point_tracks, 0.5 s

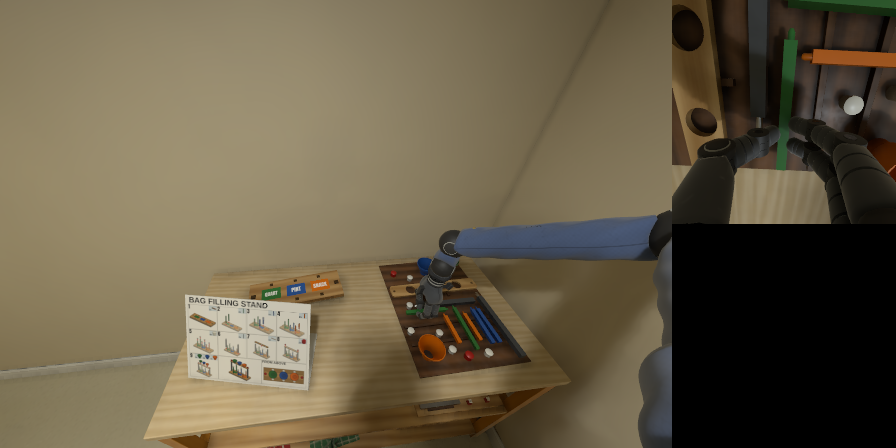R 354 355 930, -5 80 60, 11 60 -79, 8, tips 0 -16 176, 15 15 177, -15 14 178. Base. Head -6 36. Camera 891, 0 -80 -60
0: (429.1, 290.6, 0.858)
1: (419.0, 305.5, 0.941)
2: (421.8, 311.7, 0.919)
3: (0.000, -0.016, 0.176)
4: (0.015, 0.015, 0.177)
5: (-0.015, 0.014, 0.178)
base: (0.000, 0.000, 0.000)
head: (-0.107, 0.635)

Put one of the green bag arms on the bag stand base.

0: (429.8, 289.8, 0.854)
1: (420.0, 305.8, 0.934)
2: (422.0, 310.1, 0.918)
3: (0.000, -0.001, 0.170)
4: (0.015, 0.003, 0.173)
5: (-0.015, 0.003, 0.173)
